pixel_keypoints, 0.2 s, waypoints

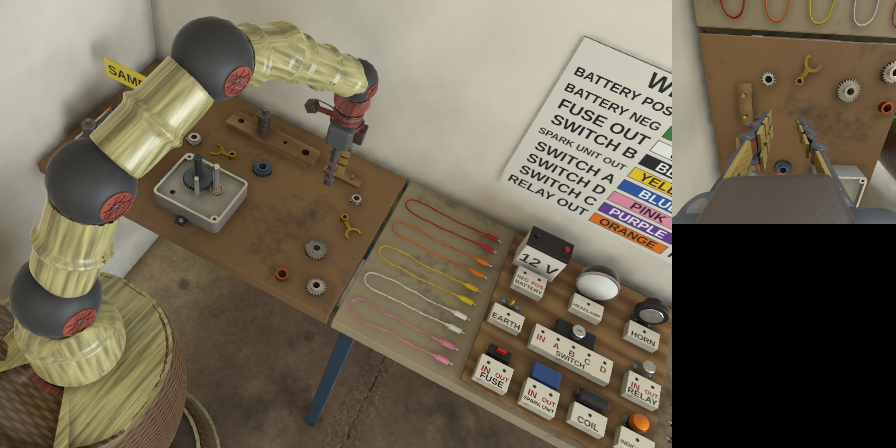R -7 -122 1390, -17 57 81, -36 73 -59, 38. Base. Camera 1169, 16 -56 -81

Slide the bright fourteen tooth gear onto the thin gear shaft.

R524380519519419518511444518 B500500500
